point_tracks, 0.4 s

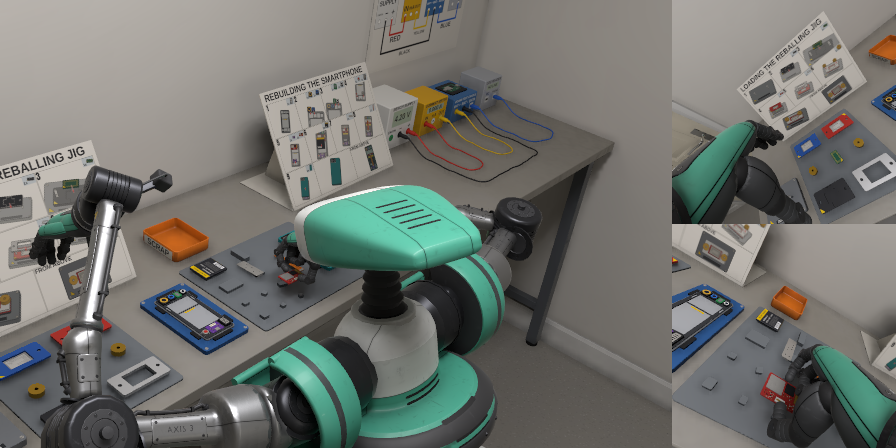R -92 113 1794, -25 90 37, -75 -42 51, 17, tips 17 24 107, 17 68 108, 7 43 66, -10 40 59, -21 40 54. L -396 72 1319, -12 86 50, 75 41 -51, 96, tips 15 12 123, 21 -106 124, 4 -106 125, -13 -107 122, -28 -104 102. Base. Camera 1055, 12 -86 -50
0: (304.8, 225.7, 1.749)
1: (297.9, 280.6, 1.784)
2: (285.2, 272.7, 1.803)
3: (0.017, 0.024, 0.107)
4: (0.017, 0.068, 0.108)
5: (0.007, 0.043, 0.066)
6: (-0.010, 0.040, 0.059)
7: (-0.021, 0.040, 0.054)
10: (76.9, 202.5, 1.259)
11: (102.1, 286.6, 1.289)
12: (57.1, 253.8, 1.349)
13: (0.015, 0.012, 0.123)
14: (0.021, -0.106, 0.124)
15: (0.004, -0.106, 0.125)
16: (-0.013, -0.107, 0.122)
17: (-0.028, -0.104, 0.102)
base: (0.000, 0.000, 0.000)

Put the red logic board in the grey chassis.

0: (259.6, 229.8, 1.708)
1: (250.0, 283.1, 1.752)
2: (242.6, 277.8, 1.763)
3: (0.017, 0.027, 0.105)
4: (0.018, 0.064, 0.107)
5: (0.007, 0.045, 0.064)
6: (-0.010, 0.041, 0.058)
7: (-0.022, 0.041, 0.052)
10: (76.2, 202.8, 1.259)
11: (101.5, 286.9, 1.289)
12: (56.6, 254.1, 1.349)
